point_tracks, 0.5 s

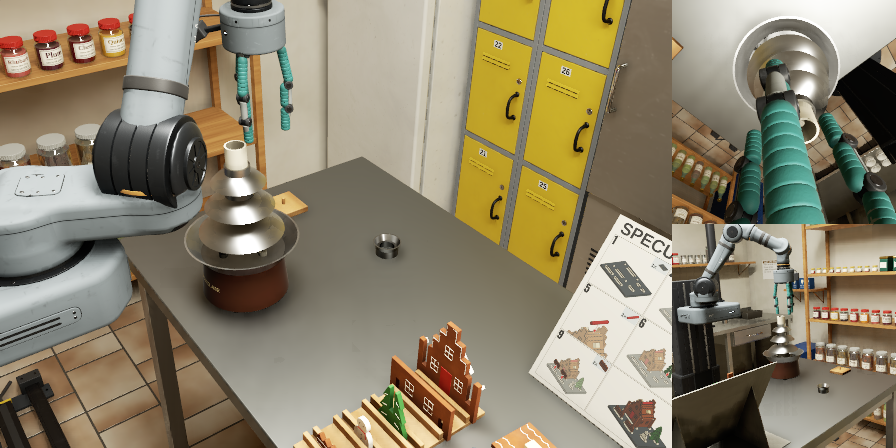R -128 -169 1194, 1 83 56, 62 43 -65, 69. Base. Camera 1748, 1 -83 -56
0: (254.2, 54.7, 1.127)
1: (244.9, 114.3, 1.223)
2: (274.1, 132.4, 1.165)
base: (0.000, 0.000, 0.000)

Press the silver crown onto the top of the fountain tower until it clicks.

0: (310.6, 88.4, 1.197)
1: (298.5, 140.2, 1.298)
2: (330.6, 160.3, 1.237)
